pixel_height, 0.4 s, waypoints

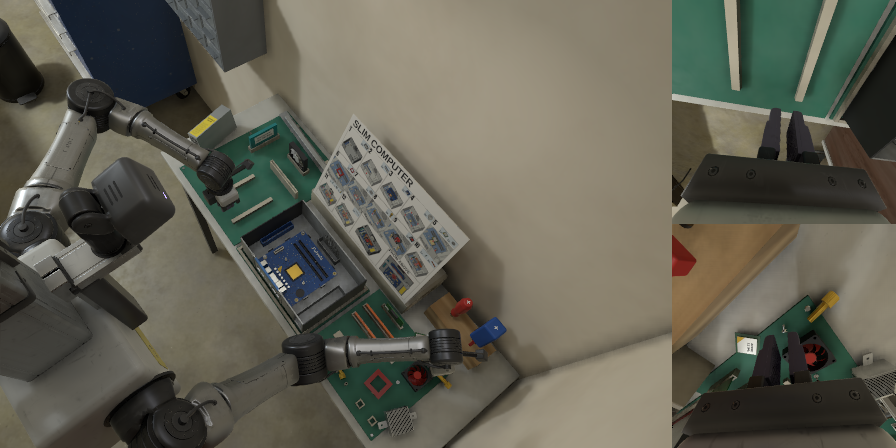R 350 1206 209, 12 99 2, 13 0 -99, 13. L -224 1170 628, 0 100 0, 61 0 -79, 12. Base. Camera 1254, 7 90 44, 100 -8 0

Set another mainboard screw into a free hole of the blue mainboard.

R436359026 L224202084 B500500500
